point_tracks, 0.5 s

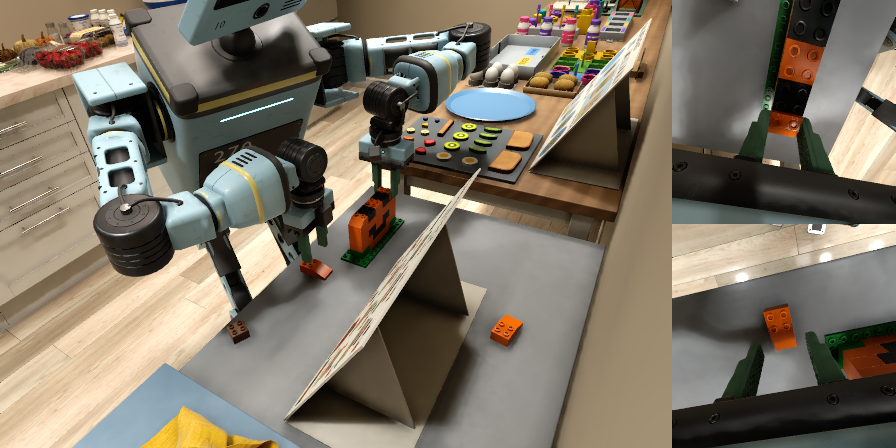R -44 51 948, 8 81 59, 53 -53 66, 48. L 114 -80 1039, 7 81 59, -84 -27 47, 31. Base. Camera 652, -8 -81 -58
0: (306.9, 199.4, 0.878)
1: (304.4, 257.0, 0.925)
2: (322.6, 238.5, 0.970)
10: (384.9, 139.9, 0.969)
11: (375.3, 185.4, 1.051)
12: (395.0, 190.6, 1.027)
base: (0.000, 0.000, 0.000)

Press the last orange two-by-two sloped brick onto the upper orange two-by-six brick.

0: (306.9, 199.4, 0.878)
1: (304.4, 257.1, 0.925)
2: (322.6, 238.5, 0.970)
10: (384.8, 146.7, 0.978)
11: (381.1, 192.8, 1.053)
12: (389.1, 195.0, 1.043)
